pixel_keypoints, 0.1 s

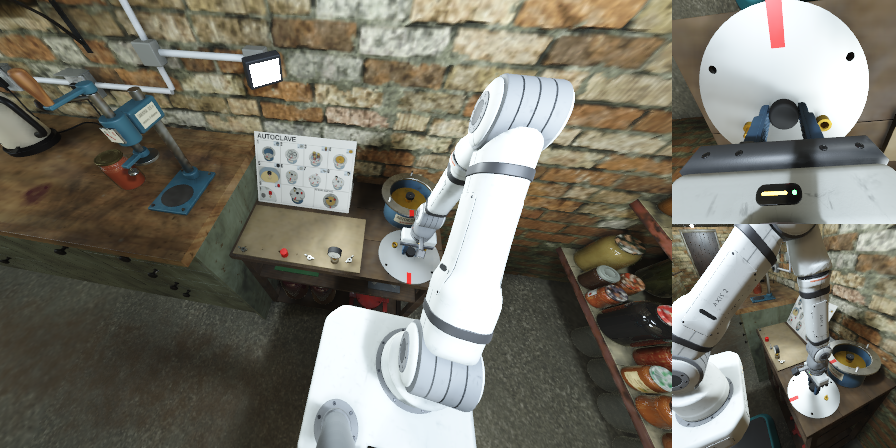R 282 106 850, 0 58 81, -98 -15 11, 38. Camera 789, 0 -58 -82

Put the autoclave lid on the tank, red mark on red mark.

R582515499575541502570539497
